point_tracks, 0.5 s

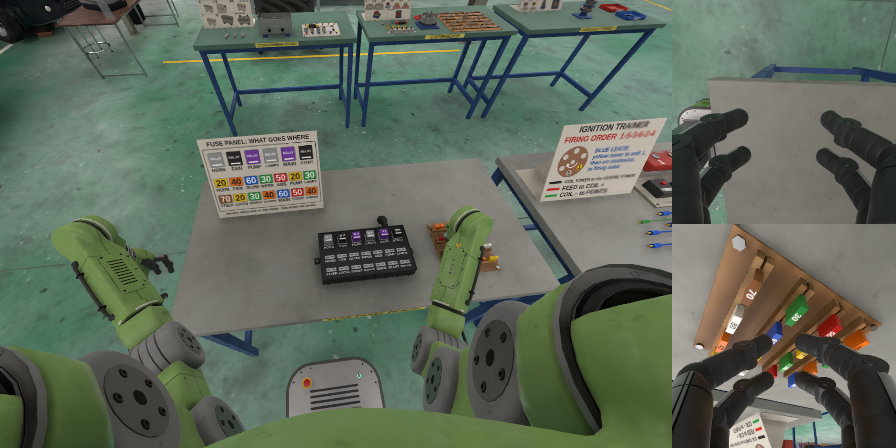R 418 63 823, 36 24 90, -66 -62 42, 18, tips 19 -17 146, 18 17 147, -18 17 146, -18 -17 147. L -505 170 705, 0 56 83, -13 -82 55, 60, tips 19 38 147, 18 -38 147, -18 -37 147, -18 38 146. Base. Head -7 56. Camera 810, 0 -56 -83
0: (463.4, 234.8, 0.715)
1: (464.3, 245.4, 0.815)
2: (454.5, 238.0, 0.831)
3: (0.019, -0.017, 0.146)
4: (0.018, 0.017, 0.147)
5: (-0.018, 0.017, 0.146)
6: (-0.018, -0.017, 0.147)
10: (130.7, 264.5, 0.606)
11: (163.0, 269.1, 0.727)
12: (155.5, 295.6, 0.683)
13: (0.019, 0.038, 0.147)
14: (0.018, -0.038, 0.147)
15: (-0.018, -0.037, 0.147)
16: (-0.018, 0.038, 0.146)
base: (0.000, 0.000, 0.000)
head: (-0.121, 0.976)

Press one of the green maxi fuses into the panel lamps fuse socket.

0: (447.7, 229.4, 0.749)
1: (458.2, 247.7, 0.825)
2: (453.8, 238.1, 0.846)
3: (0.019, -0.017, 0.147)
10: (130.8, 264.3, 0.606)
11: (163.2, 268.9, 0.728)
12: (155.6, 295.5, 0.684)
14: (0.018, -0.038, 0.146)
16: (-0.018, 0.038, 0.147)
